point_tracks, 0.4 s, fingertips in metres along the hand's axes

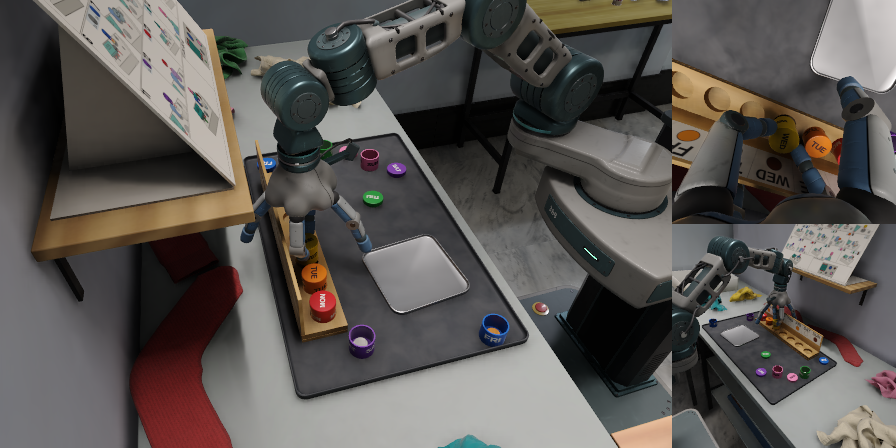R -50 26 813, 1 73 69, -12 68 -72, 32, tips 0 -25 156, 97 0 156, 0 26 157, -99 0 155. Base. Camera 650, -1 -73 -69
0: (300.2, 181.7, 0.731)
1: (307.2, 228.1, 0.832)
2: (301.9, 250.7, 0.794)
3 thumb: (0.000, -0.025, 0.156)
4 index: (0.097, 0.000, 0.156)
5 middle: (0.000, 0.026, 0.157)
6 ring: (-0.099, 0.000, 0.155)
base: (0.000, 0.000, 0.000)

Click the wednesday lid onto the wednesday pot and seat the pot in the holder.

0: (300.9, 189.8, 0.741)
1: (307.0, 237.8, 0.837)
2: (303.3, 254.0, 0.810)
3 thumb: (0.000, -0.004, 0.146)
5 middle: (0.000, -0.009, 0.135)
6 ring: (-0.098, 0.000, 0.155)
